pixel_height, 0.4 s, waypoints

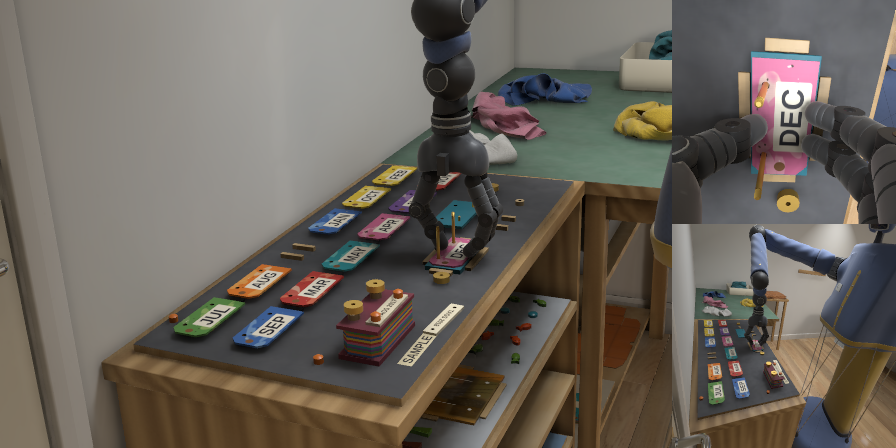R 154 574 1405, 2 100 -1, 89 -2 -45, 30, tips 0 -26 176, 15 27 178, -15 27 178. Base. Camera 617, -2 36 93, 100 6 0

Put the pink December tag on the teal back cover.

R455225066500500500508t500494500i500503500m500503500 B500500500
